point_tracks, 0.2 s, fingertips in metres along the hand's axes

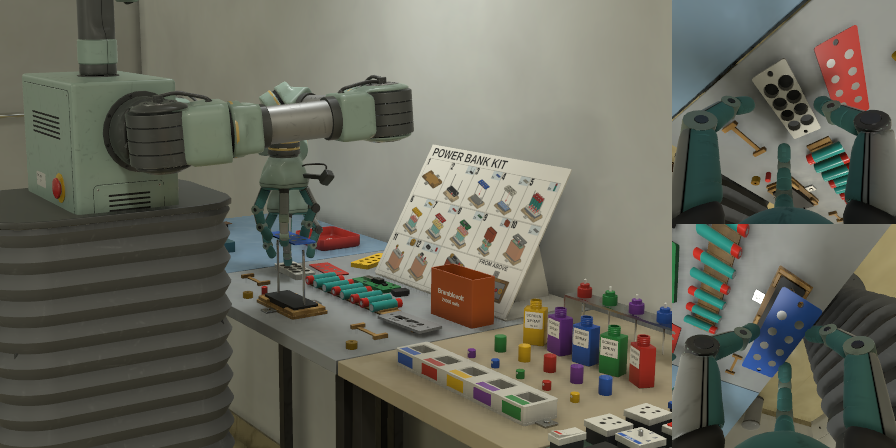R -94 20 2072, 1 98 20, -85 11 -51, 56, tips 0 -39 147, 29 18 146, -29 19 146. L -97 64 2355, 1 98 19, 89 -9 44, 75, tips 0 46 147, 39 -23 147, -40 -23 147. Base. Camera 577, -1 -98 -20
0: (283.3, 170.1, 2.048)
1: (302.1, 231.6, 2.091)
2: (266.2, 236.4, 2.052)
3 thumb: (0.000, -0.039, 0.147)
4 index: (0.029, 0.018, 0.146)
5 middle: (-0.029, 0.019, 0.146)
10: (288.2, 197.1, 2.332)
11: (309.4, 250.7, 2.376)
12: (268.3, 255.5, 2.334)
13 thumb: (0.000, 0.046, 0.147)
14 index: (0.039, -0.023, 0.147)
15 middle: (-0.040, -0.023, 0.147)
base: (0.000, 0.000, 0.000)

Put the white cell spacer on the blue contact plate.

0: (282.6, 172.4, 2.049)
1: (298.4, 234.1, 2.089)
2: (269.6, 238.2, 2.057)
3 thumb: (0.000, -0.030, 0.144)
4 index: (0.028, 0.012, 0.145)
5 middle: (-0.027, 0.012, 0.144)
10: (288.2, 197.1, 2.332)
11: (309.5, 250.7, 2.376)
12: (268.2, 255.5, 2.334)
13 thumb: (0.000, 0.047, 0.146)
14 index: (0.040, -0.023, 0.147)
